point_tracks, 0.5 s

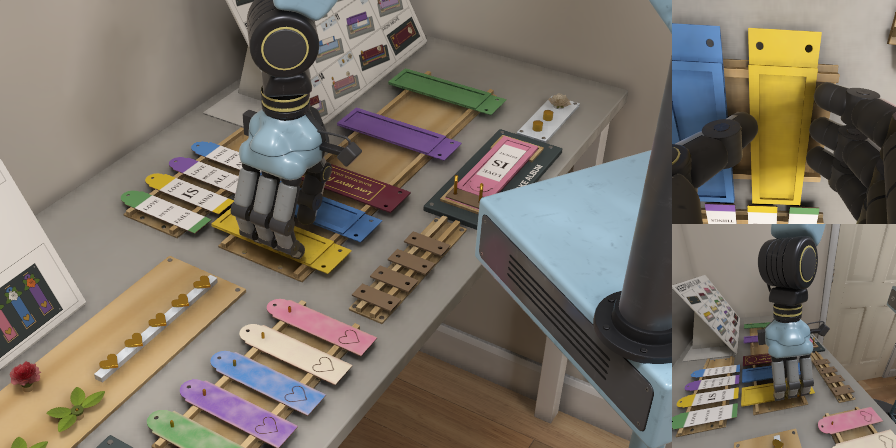R -59 -1 1355, 1 80 60, -54 51 -67, 42, tips 0 -34 176, 30 32 178, 0 32 178, -30 32 178. Camera 853, -1 -80 -60
0: (286.9, 145.8, 1.284)
1: (303.9, 210.5, 1.376)
2: (277.0, 234.2, 1.334)
3: (0.000, -0.034, 0.176)
4: (0.030, 0.032, 0.178)
5: (0.000, 0.032, 0.178)
6: (-0.030, 0.032, 0.178)

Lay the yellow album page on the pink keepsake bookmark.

0: (287.0, 154.3, 1.291)
1: (298.6, 222.7, 1.375)
2: (282.5, 237.0, 1.350)
3: (0.000, -0.028, 0.176)
4: (0.030, 0.023, 0.178)
5: (0.000, 0.024, 0.178)
6: (-0.030, 0.024, 0.178)
